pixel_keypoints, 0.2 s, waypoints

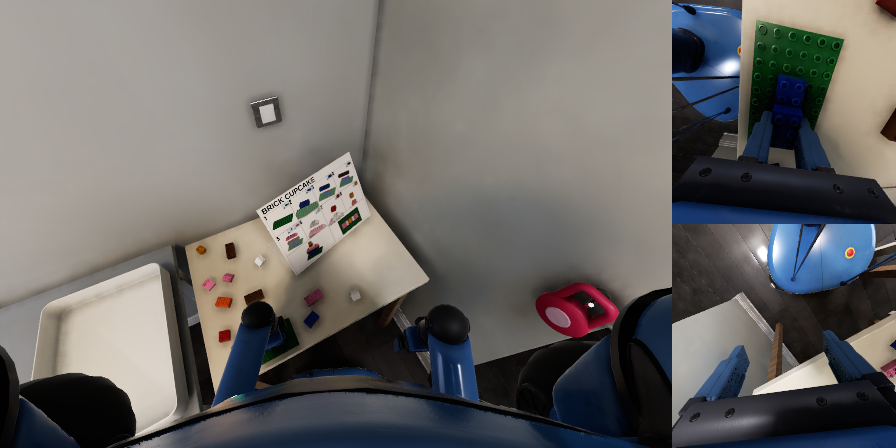R 213 323 672, 0 58 82, -100 5 -3, 94. L -190 356 806, 0 58 82, -46 -73 51, 31. Base. Camera 904, 0 -58 -82

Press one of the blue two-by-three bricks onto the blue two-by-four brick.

R593666500 L431652500436652504443681496 B500500500
